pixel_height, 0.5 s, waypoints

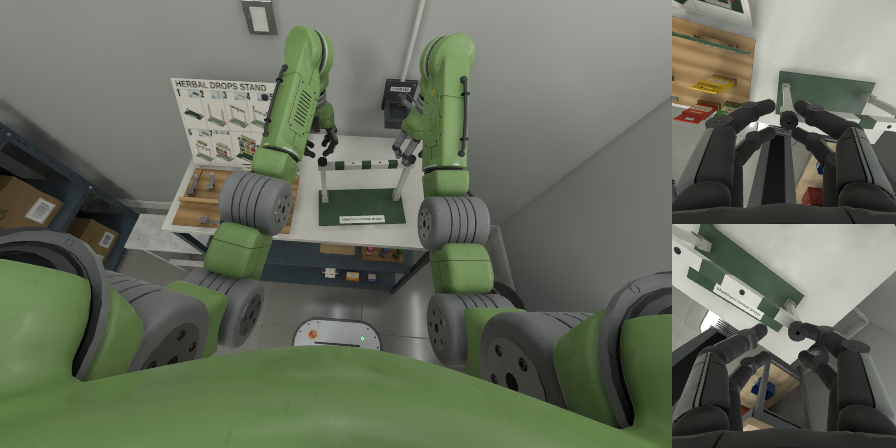R 207 532 482, 0 100 0, 79 0 61, 35, tips 19 -26 147, 18 25 147, -18 25 147, -18 -26 147. L -51 534 504, 1 100 0, 99 -1 12, 20, tips 19 18 146, 18 -17 146, -18 -18 146, -18 17 146. Base. Head 4 63. Camera 791, 0 90 44, 100 0 0

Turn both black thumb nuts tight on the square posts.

R410153259500499500501t500499500i500500500m500500500r500500500 L318148257499415500502t500501500i500499500m500498501r500502500 B500500500
